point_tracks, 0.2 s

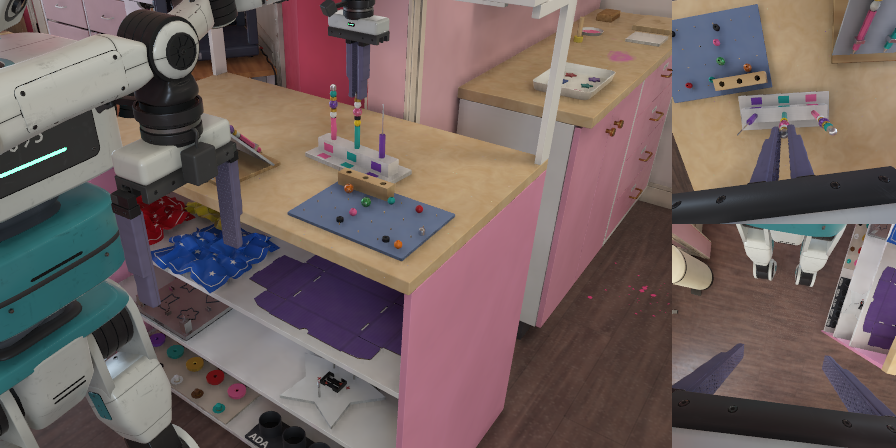R -169 47 749, 1 85 52, 55 -44 71, 128. L 48 -292 1400, 1 85 52, -78 -32 54, 12. Base. Camera 665, -1 -85 -52
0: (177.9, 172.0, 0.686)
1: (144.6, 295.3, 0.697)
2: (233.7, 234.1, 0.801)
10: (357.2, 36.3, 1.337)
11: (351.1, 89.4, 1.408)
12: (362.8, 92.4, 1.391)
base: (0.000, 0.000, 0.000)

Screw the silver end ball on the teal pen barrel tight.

0: (177.8, 171.7, 0.686)
1: (144.6, 295.0, 0.696)
2: (233.6, 233.8, 0.801)
10: (357.3, 36.3, 1.337)
11: (353.4, 89.1, 1.410)
12: (360.4, 92.8, 1.389)
